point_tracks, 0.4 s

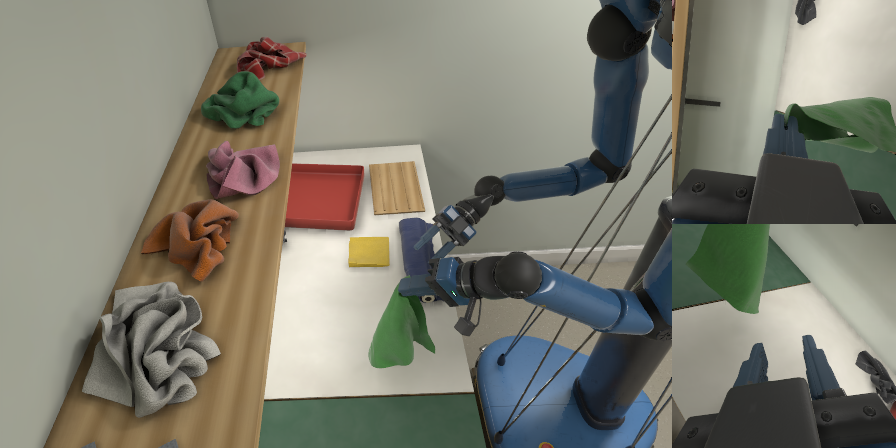R 221 71 1197, -72 69 -7, -69 -72 -1, 41. L 141 125 970, -75 17 64, 60 59 54, 2. Base. Camera 1855, -8 -73 -68
0: (459.8, 218.4, 1.206)
1: (433.9, 261.1, 1.198)
2: (416.7, 243.1, 1.197)
10: (461.3, 280.1, 0.893)
11: (408.9, 288.9, 0.976)
12: (403.1, 283.1, 0.964)
base: (0.000, 0.000, 0.000)

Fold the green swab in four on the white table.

0: (457.2, 218.9, 1.208)
1: (431.6, 261.7, 1.200)
2: (414.3, 243.8, 1.200)
10: (457.3, 280.7, 0.896)
11: (406.1, 290.0, 0.980)
12: (399.4, 283.5, 0.967)
base: (-0.027, 0.003, -0.002)
